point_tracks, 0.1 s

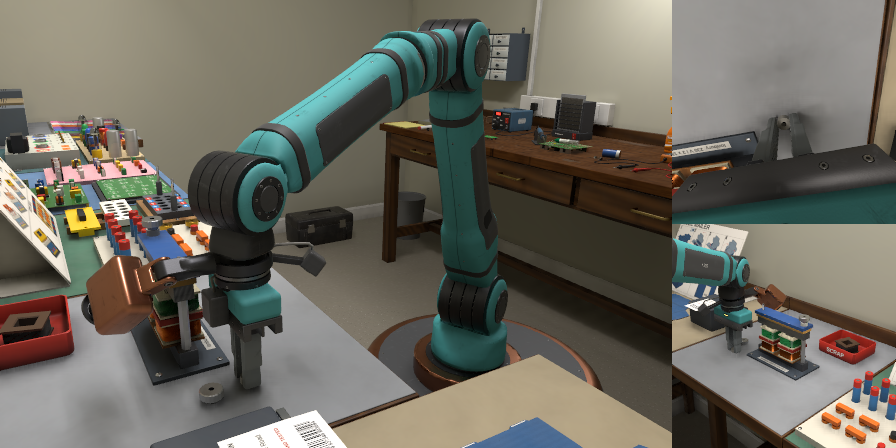R -107 178 667, -1 95 31, 51 27 -82, 17. Base. Camera 390, 1 -95 -31
0: (241.7, 279.1, 0.630)
1: (240.5, 363.2, 0.682)
2: (252.2, 378.1, 0.652)
base: (0.000, 0.000, 0.000)

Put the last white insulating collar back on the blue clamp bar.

0: (242.0, 274.6, 0.628)
1: (241.6, 360.1, 0.679)
2: (251.8, 372.9, 0.652)
